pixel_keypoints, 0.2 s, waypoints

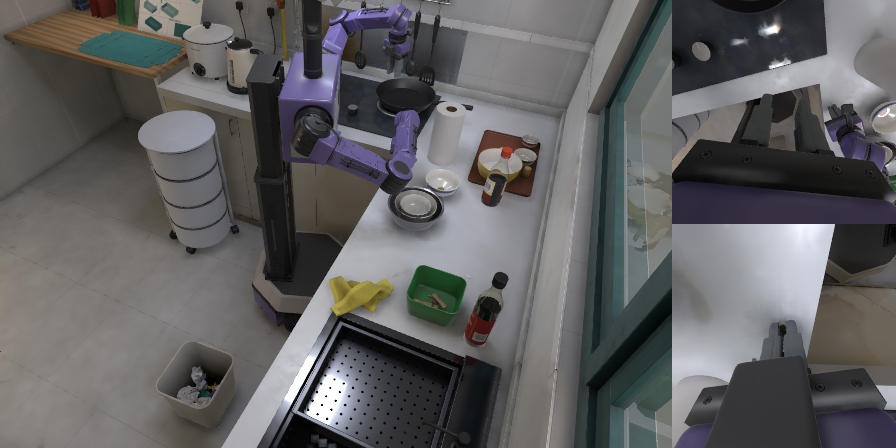R 258 -228 1802, -2 71 71, -98 -15 13, 7. L 229 -600 1778, -1 71 70, 65 54 -54, 30. Base. Camera 1899, 2 -71 -70

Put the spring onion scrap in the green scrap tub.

R567376500565414501560414500 L560227500 B500500500
